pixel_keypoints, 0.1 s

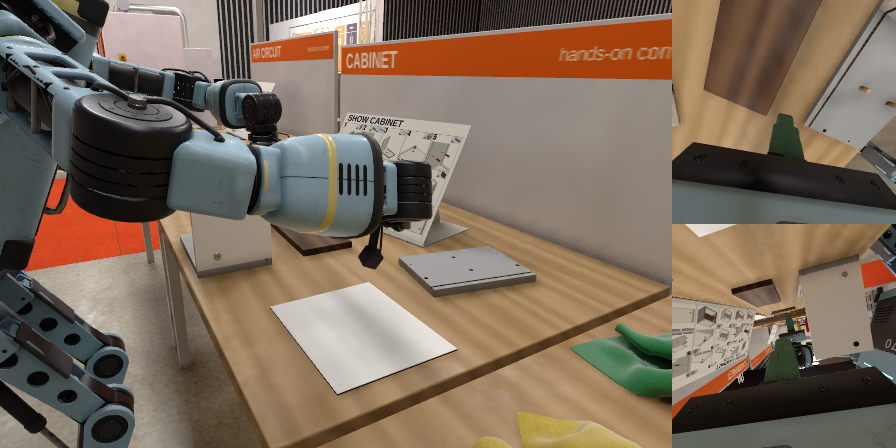R -3 -30 729, -42 5 91, -89 15 -42, 0. L -172 -67 1057, -1 94 33, -77 21 -61, 0. Base. Camera 1139, 1 -94 -33

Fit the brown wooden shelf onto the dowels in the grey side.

R532463500503471500492473500 L442380538439451536449449537 B500500500
